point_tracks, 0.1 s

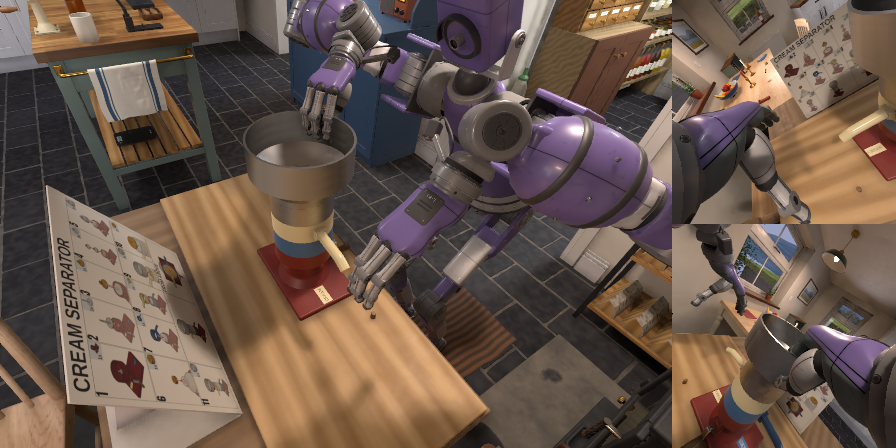R -19 -169 679, -20 91 37, -37 28 -89, 0, tips 16 39 124, 21 54 125, 4 53 125, -12 59 121. L 84 64 523, -4 72 69, 80 -39 46, 96, tips 15 26 115, 21 -119 116, 4 -120 117, -12 -120 113. Base. Camera 667, 4 -73 -69
0: (337.8, 63.8, 0.634)
1: (326.7, 132.2, 0.688)
2: (322.5, 132.9, 0.670)
3: (0.016, 0.039, 0.124)
4: (0.021, 0.054, 0.125)
5: (0.004, 0.053, 0.125)
6: (-0.012, 0.059, 0.121)
10: (408.0, 203.8, 0.440)
11: (421.1, 250.1, 0.550)
12: (362.2, 286.2, 0.497)
13: (0.015, 0.026, 0.115)
14: (0.021, -0.119, 0.116)
15: (0.004, -0.120, 0.117)
16: (-0.012, -0.120, 0.113)
base: (0.000, 0.000, 0.000)

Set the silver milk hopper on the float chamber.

0: (338.0, 63.3, 0.634)
1: (326.8, 131.9, 0.687)
2: (322.6, 132.4, 0.669)
3: (0.016, 0.038, 0.124)
4: (0.021, 0.053, 0.125)
5: (0.004, 0.052, 0.125)
6: (-0.012, 0.059, 0.122)
10: (408.1, 203.8, 0.440)
11: (421.2, 250.1, 0.550)
12: (362.3, 286.2, 0.497)
13: (0.015, 0.025, 0.116)
14: (0.021, -0.120, 0.115)
16: (-0.012, -0.121, 0.114)
